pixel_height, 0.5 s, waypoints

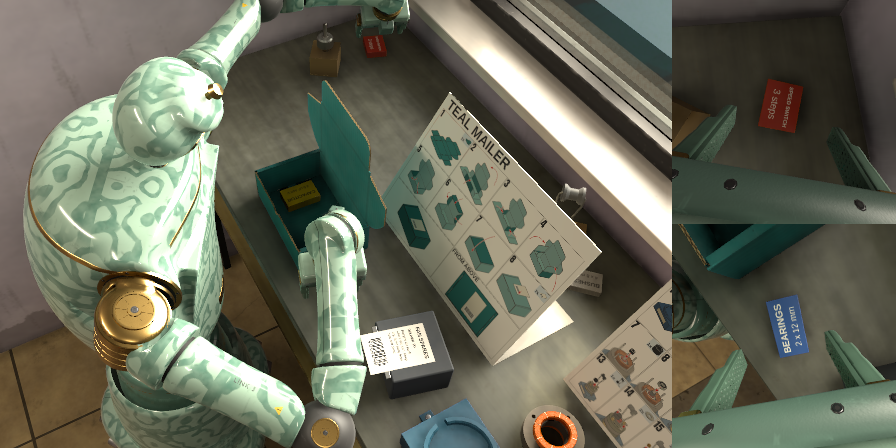R -8 1036 638, -3 98 17, 99 1 16, 82. L 111 1031 1396, -6 86 50, 99 0 13, 95. Base. Camera 1116, 0 80 60, 100 0 0

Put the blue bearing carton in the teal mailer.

R331296030500500500483 L375040032500501501484 B500500500
